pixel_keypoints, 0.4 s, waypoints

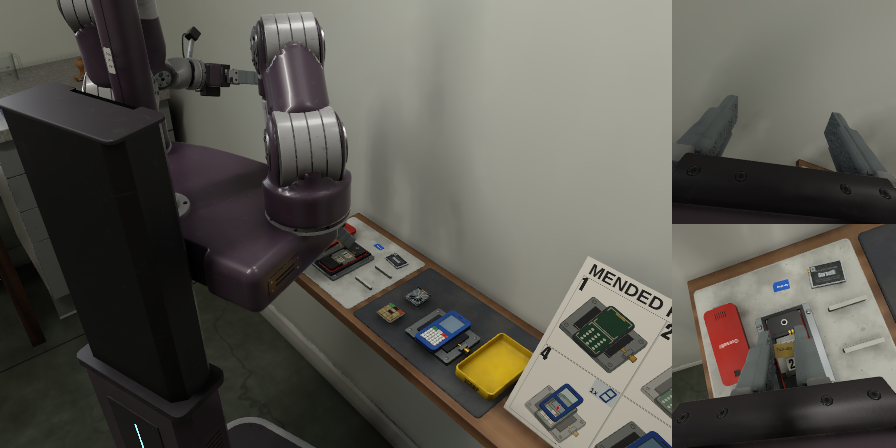R 20 30 1277, 53 47 71, 51 49 -70, 24. L -212 -346 1321, 75 -10 65, 66 19 -73, 94. Base. Camera 821, 0 -82 -57

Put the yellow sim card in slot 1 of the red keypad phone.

R483494509504523510513533517 L365276500424282500398282500 B500500500
